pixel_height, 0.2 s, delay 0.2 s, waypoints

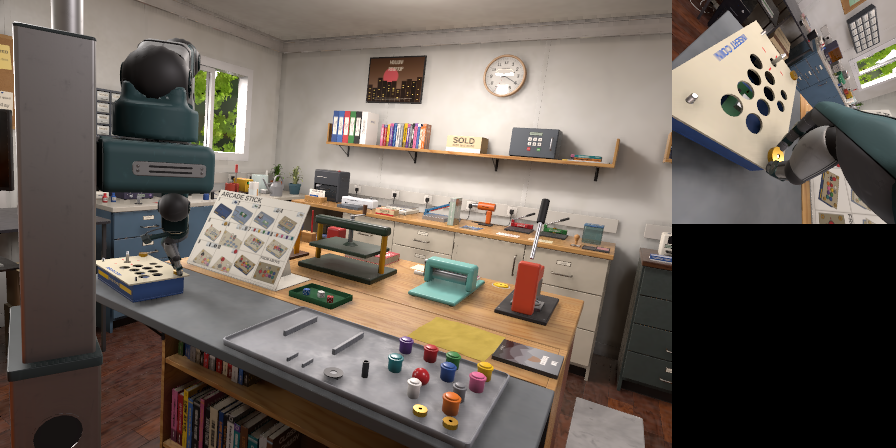R -422 376 1232, 22 96 17, -55 -3 84, 9, tips 15 28 125, 15 62 126, 6 43 74. Base. Camera 452, 1 16 99, 100 -9 0

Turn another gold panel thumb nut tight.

R177268076494516511491t502519494i503483494m500500496 B500500500
